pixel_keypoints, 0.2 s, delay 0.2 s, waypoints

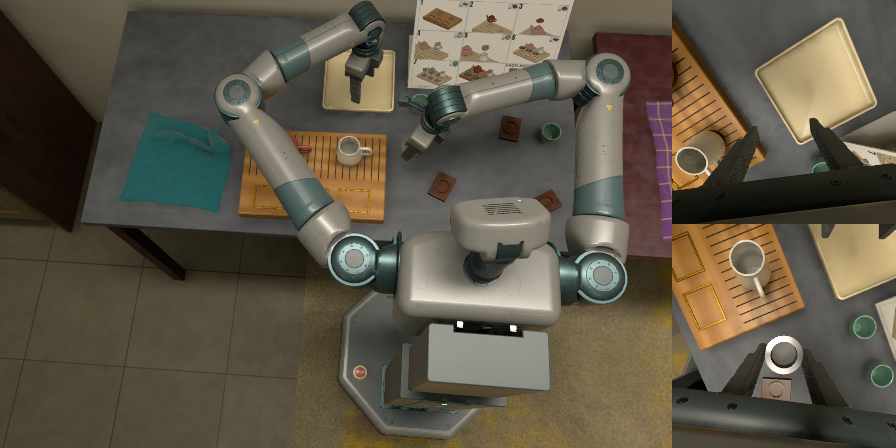R 198 -200 1467, -15 20 97, 56 -79 25, 56. L 72 -373 1534, 2 33 94, 43 -86 29, 80. Base. Camera 2264, -2 -32 -95

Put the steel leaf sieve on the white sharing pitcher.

R542345485524386487537357485 L530237511537257510519298512 B500500500
